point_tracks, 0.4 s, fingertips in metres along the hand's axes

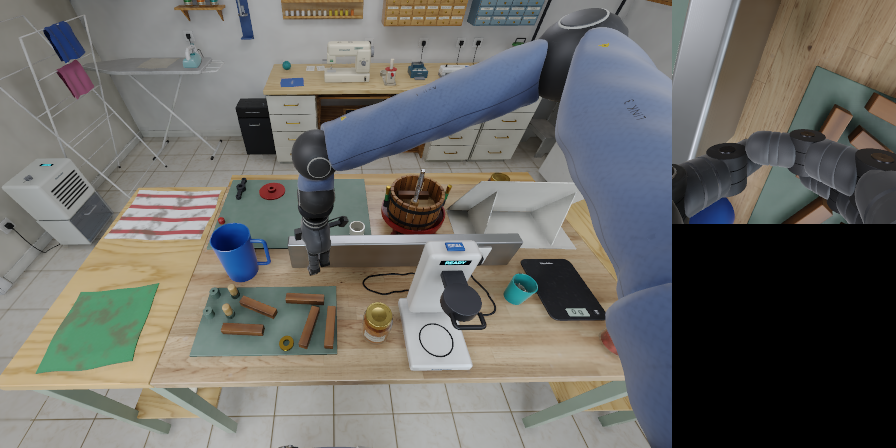R -62 96 796, -8 58 81, 32 78 -53, 6, tips 0 -24 177, 15 -14 156, -15 23 179. Base. Head 0 46. Camera 805, 0 -69 -72
0: (313.8, 233.4, 0.699)
1: (311.7, 253.2, 0.802)
2: (314.3, 261.0, 0.789)
3 thumb: (0.000, -0.024, 0.177)
4 index: (0.015, -0.014, 0.156)
5 middle: (-0.015, 0.023, 0.179)
base: (0.000, 0.000, 0.000)
head: (0.000, 0.803)

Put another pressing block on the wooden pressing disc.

0: (276.6, 267.0, 0.676)
1: (279.0, 284.4, 0.778)
2: (280.9, 292.9, 0.763)
5 middle: (-0.015, 0.022, 0.178)
